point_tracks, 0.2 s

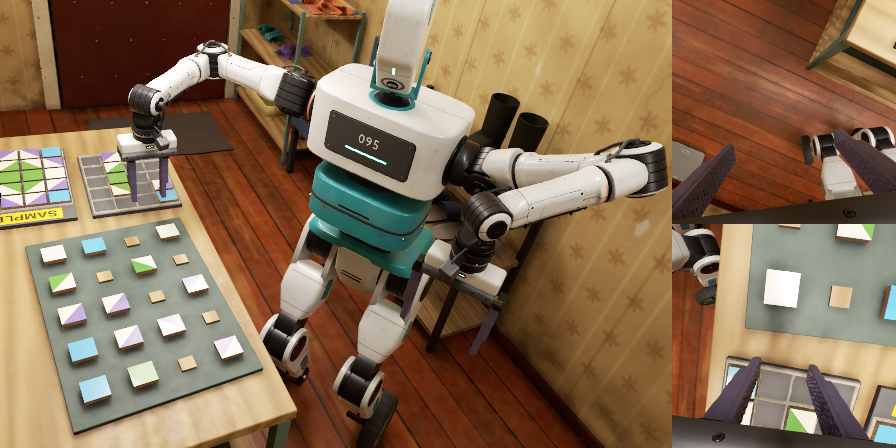R -471 -76 1462, -18 78 60, -86 18 -48, 60. L 190 190 1065, -17 78 60, -86 -42 30, 128. Base. Camera 971, 17 -78 -60
0: (146.5, 151.9, 1.390)
1: (163.4, 190.2, 1.481)
2: (131.1, 195.0, 1.443)
10: (458.5, 279.6, 0.993)
11: (402.7, 308.3, 1.087)
12: (476.4, 346.6, 1.043)
base: (0.000, 0.000, 0.000)

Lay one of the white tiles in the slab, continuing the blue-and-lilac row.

0: (156.1, 163.3, 1.363)
1: (172.6, 201.7, 1.454)
2: (140.1, 207.2, 1.415)
10: (458.4, 279.8, 0.993)
11: (402.6, 308.4, 1.087)
12: (476.3, 346.7, 1.043)
